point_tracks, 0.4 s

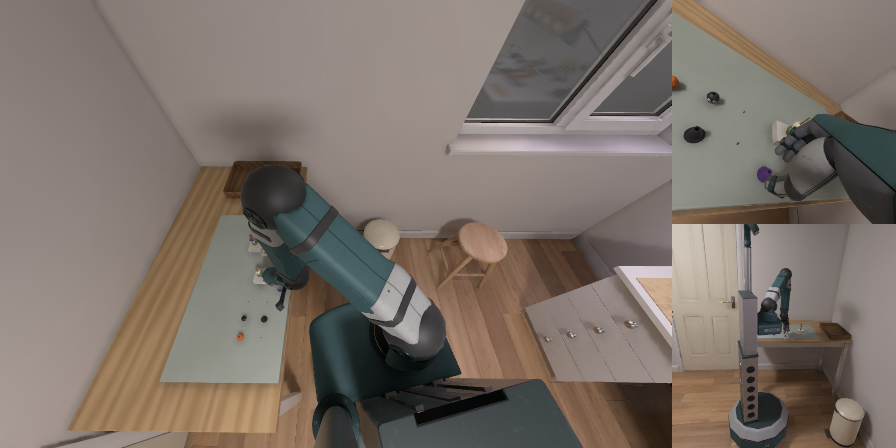R -218 228 837, 0 56 83, -85 -43 29, 32, tips 15 23 124, 24 70 126, 6 70 125. Base. Camera 891, 0 -56 -83
0: (268.7, 271.7, 0.738)
1: (282.0, 287.7, 0.829)
2: (271.2, 280.6, 0.844)
3: (0.015, 0.023, 0.124)
4: (0.024, 0.070, 0.126)
5: (0.006, 0.070, 0.125)
base: (0.000, 0.000, 0.000)

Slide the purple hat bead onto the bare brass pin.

0: (270.1, 273.4, 0.754)
1: (282.0, 288.1, 0.847)
2: (273.4, 282.5, 0.860)
3: (0.016, 0.031, 0.123)
4: (0.024, 0.065, 0.125)
5: (0.006, 0.067, 0.124)
